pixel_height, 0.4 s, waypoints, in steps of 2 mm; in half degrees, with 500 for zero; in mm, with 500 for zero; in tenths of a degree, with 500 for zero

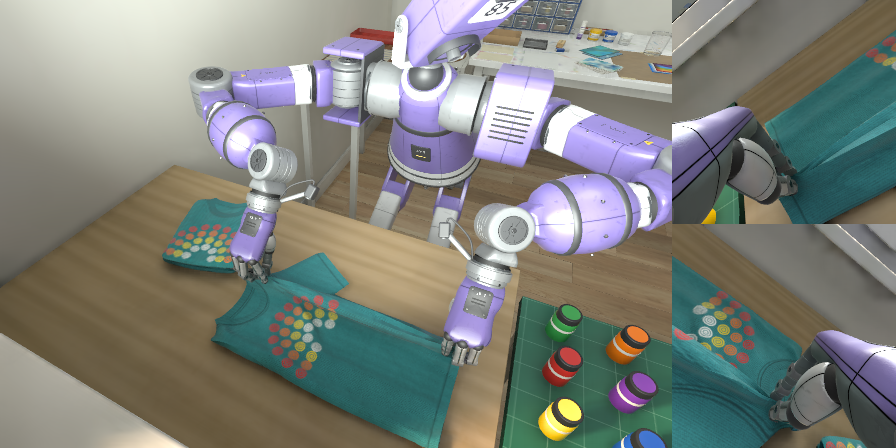R -150 577 483, 0 100 0, -43 0 -90, 1, tips 15 35 125, 22 51 126, 1 50 126, -12 47 122. L 187 576 322, 0 100 0, 43 0 90, 0, tips 15 -37 125, 21 -51 126, 3 -51 125, -13 -47 122. Base. Camera 1404, 0 67 74, 100 1 0

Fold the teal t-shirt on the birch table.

R254275424500500500499t504538482i497478490m503490494r500501500 L450352424500500500500t504464482i498523489m502510495r500499500 B500500500
